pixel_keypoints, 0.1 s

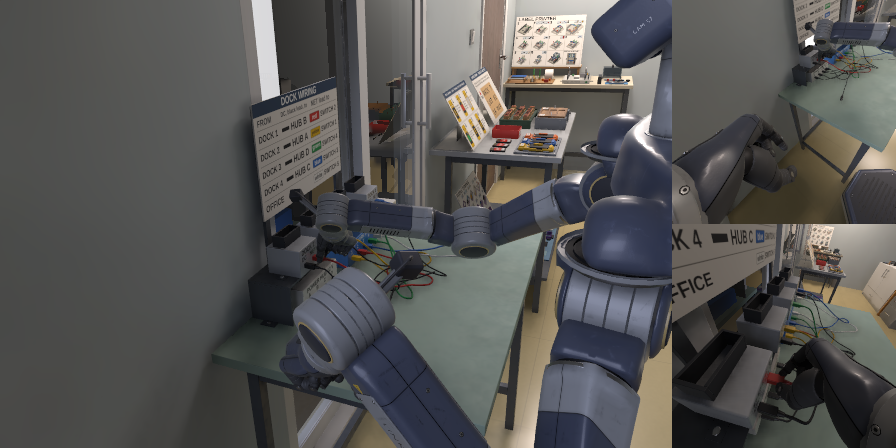R -35 78 1327, -35 73 58, 50 -38 78, 0, tips 13 39 123, 15 61 127, 7 45 63, -10 43 56, -22 42 51. L 14 196 680, 33 75 57, 64 27 -72, 15, tips 15 -26 124, 15 -68 126, 6 -43 74, -10 -40 66, -21 -39 59. Base. Camera 714, -6 -92 -38

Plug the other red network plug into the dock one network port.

R499493501479550501483545501t508536480i511452471m500500500r500500500l501499501 L475641501518743503502726498t499500500i500500500m500500500r500500499l500500500 B500500500
